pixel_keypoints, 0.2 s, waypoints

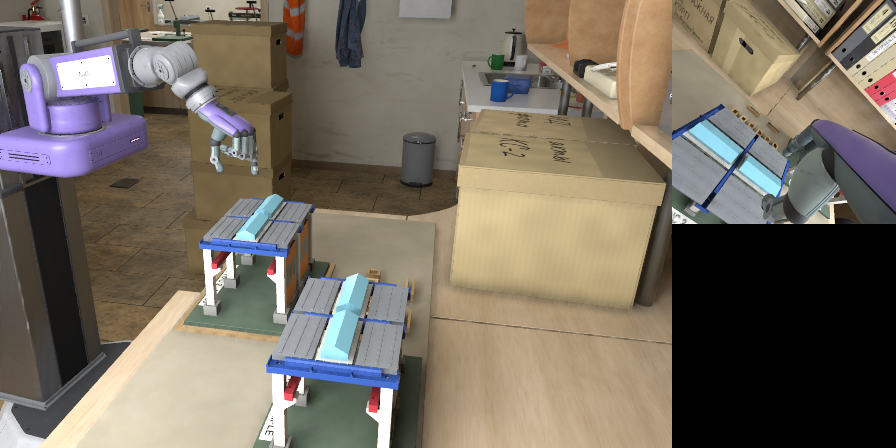R -199 -114 1178, -3 94 33, 98 8 -16, 34, tips 15 11 122, 15 84 123, 7 37 87, -8 32 78, -18 32 70. Base. Camera 673, 2 -92 -38

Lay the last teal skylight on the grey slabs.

done
